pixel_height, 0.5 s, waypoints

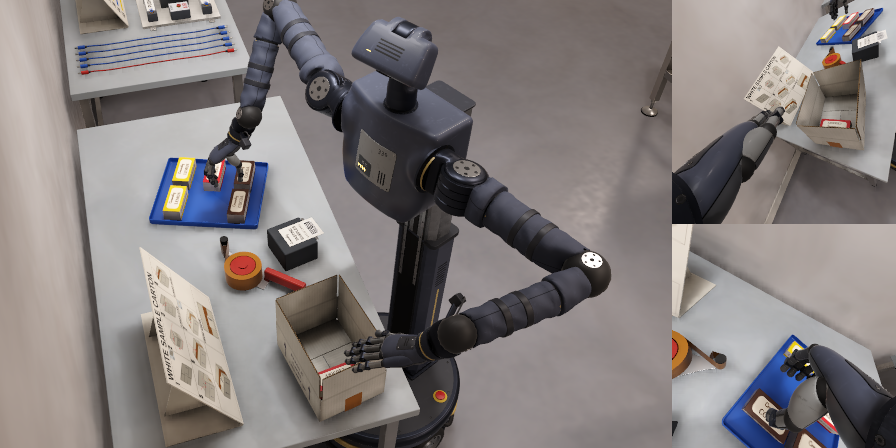R -293 1473 1628, 14 99 -9, -98 13 -14, 58, tips 15 10 125, 21 83 125, 4 83 126, -12 83 122, -27 86 109. L 155 1307 863, 0 100 1, 94 0 -34, 30, tips 55 -104 74, 27 -144 97, 4 -153 102, -17 -144 98, -40 -122 85. Base. Camera 1648, 1 71 70, 100 -2 0

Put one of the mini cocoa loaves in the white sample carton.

R233183122501520499501t500500500i500500500m500500500r500500500 L396368341499500499500t501499500i500500500m500501501r500500500l500500500 B500500500
